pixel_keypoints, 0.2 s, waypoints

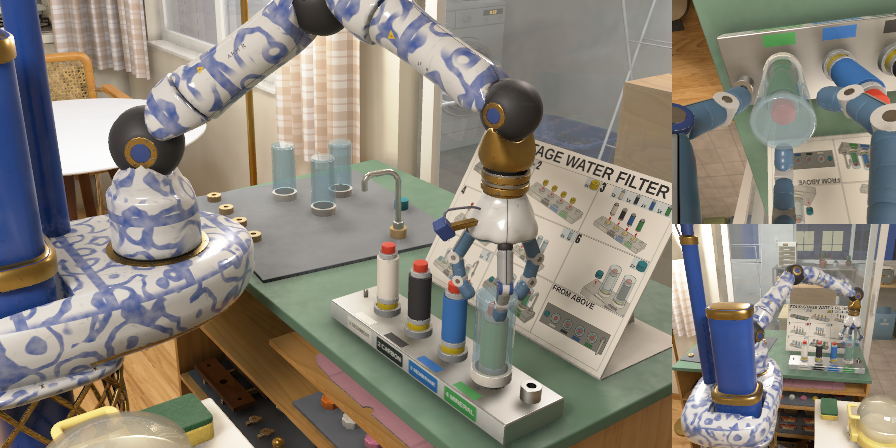R 211 95 1050, 1 92 39, 6 -39 92, 60, tips 0 -38 147, 33 19 147, -33 19 147. Base. Camera 659, -1 -92 -38

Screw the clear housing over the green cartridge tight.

R666482500662627504655588497t500506500i496498500m504498500 B500500500
